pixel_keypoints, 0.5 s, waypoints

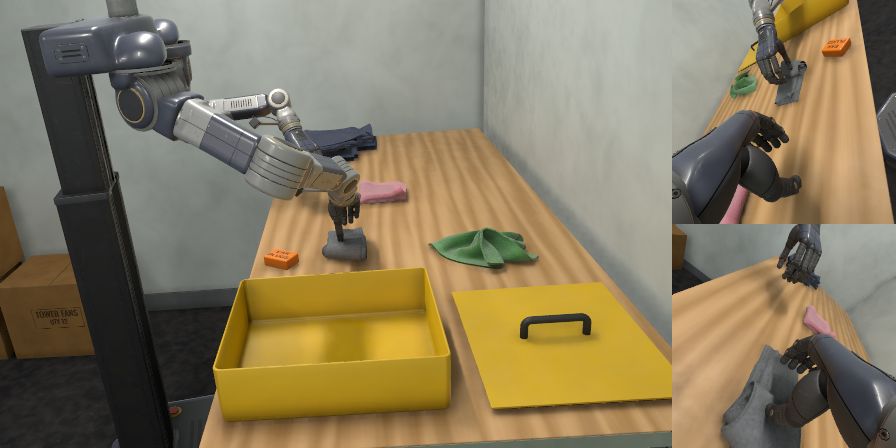R 10 13 1538, 8 84 53, 0 -53 85, 60, tips 15 10 124, 21 84 125, 4 85 125, -12 85 121, -28 87 109. L -94 -131 1778, 11 94 32, -53 -21 82, 49, tips 15 -15 124, 21 -79 125, 4 -79 125, -12 -80 122, -28 -82 110. Base. Camera 639, -8 -92 -38

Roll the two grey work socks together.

R497426471502506470502477475t500500500i500500500m500500500r500501500l501499500 L461369500462428498471433502t500499500i500500500m500500500r500500500l500500500 B500500500
